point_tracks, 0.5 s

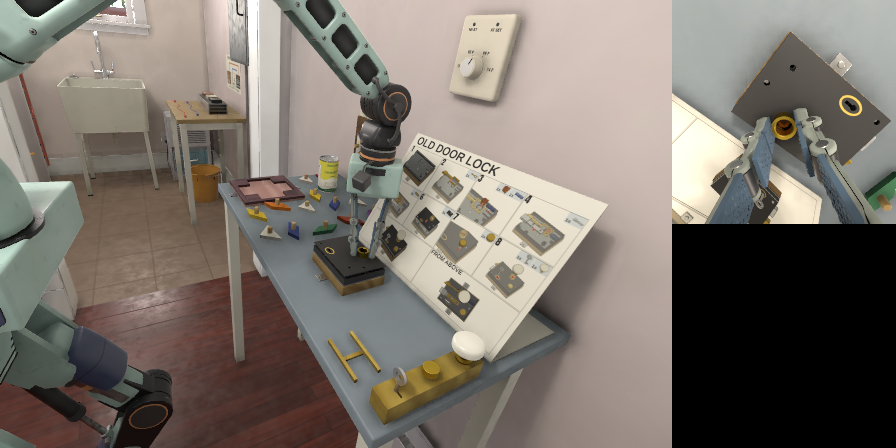R 58 45 706, -9 88 46, -99 -14 7, 24. Base. Camera 429, 9 -88 -46
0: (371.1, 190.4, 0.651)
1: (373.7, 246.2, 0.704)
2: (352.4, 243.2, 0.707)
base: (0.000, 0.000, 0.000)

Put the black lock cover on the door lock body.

0: (370.6, 193.4, 0.653)
1: (376.5, 249.2, 0.706)
2: (348.9, 245.2, 0.710)
